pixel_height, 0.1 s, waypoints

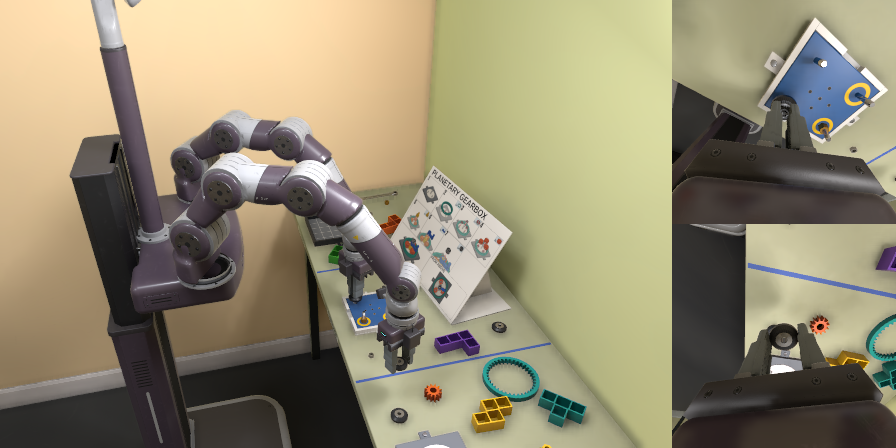R 122 920 905, -1 100 1, 82 0 57, 38. L 35 983 1237, -1 100 1, 61 1 -79, 12. Base. Camera 1040, -1 52 85, 100 2 0

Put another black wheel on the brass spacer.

R398361119499500500498 L355290058499576501488 B500500500
